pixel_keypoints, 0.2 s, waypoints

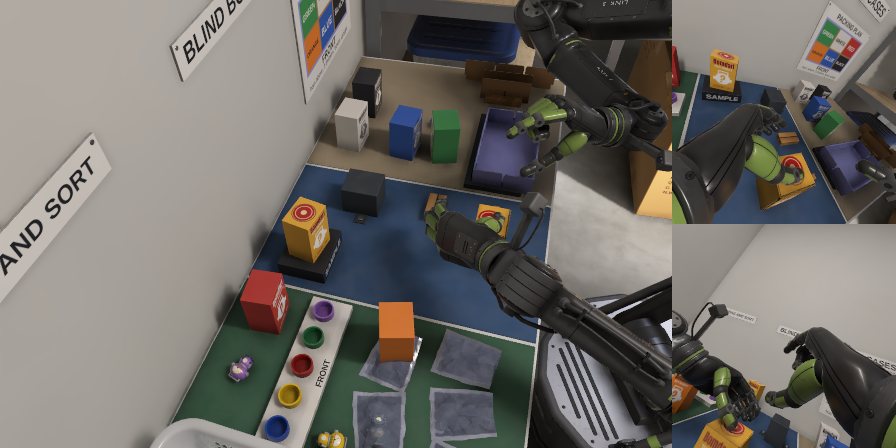R 282 -110 839, -85 51 13, -46 -58 -67, 47, tips 15 4 125, 15 89 126, 6 43 74, -10 40 66, -21 39 60. L 219 -19 906, 34 -31 89, 93 23 -28, 73, tips 17 -3 124, 21 -90 125, 4 -90 126, -13 -91 122, -28 -92 108. Base. Camera 789, -7 -65 -75

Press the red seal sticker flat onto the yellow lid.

R754328501687411499678371503t500501500i500500500m500500499r500500500l500500500 L620508496660483497601463497t498499500i500500500m500499500r500500500l500500500 B500500500
